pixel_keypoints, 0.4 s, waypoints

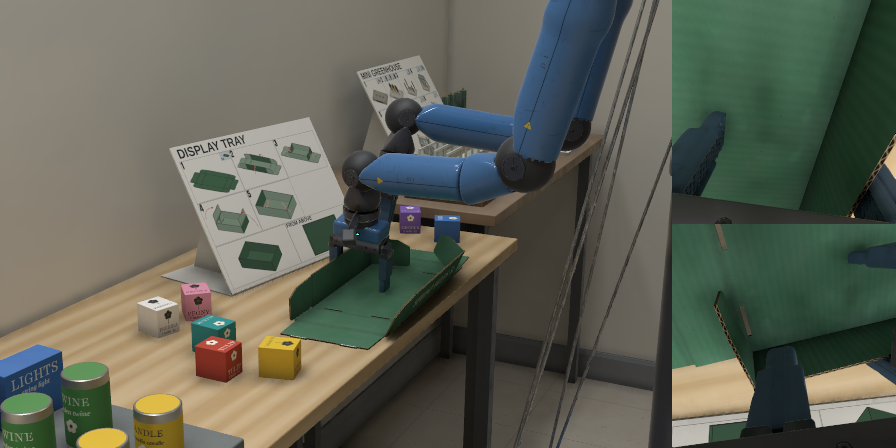R 91 8 2010, -19 96 18, -39 10 -91, 0. L 47 103 1939, 0 89 45, -89 -20 40, 90. Base. Camera 653, 0 -96 -27

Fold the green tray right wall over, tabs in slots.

R585409528584493537574498518 L527509501499580501549602502 B500500500
